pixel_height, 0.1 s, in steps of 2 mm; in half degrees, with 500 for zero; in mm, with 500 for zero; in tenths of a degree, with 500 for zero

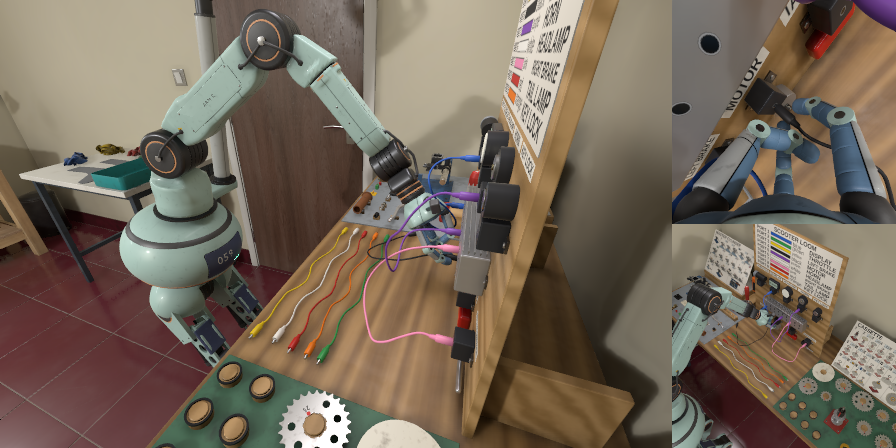R 243 393 560, 50 73 -46, -75 63 19, 29, tips 0 29 102, 17 10 147, -17 9 147. Base. Camera 1305, -2 48 88, 100 4 0

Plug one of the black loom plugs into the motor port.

R448253456499497499499t500500501i500500500m500500500 B500500500
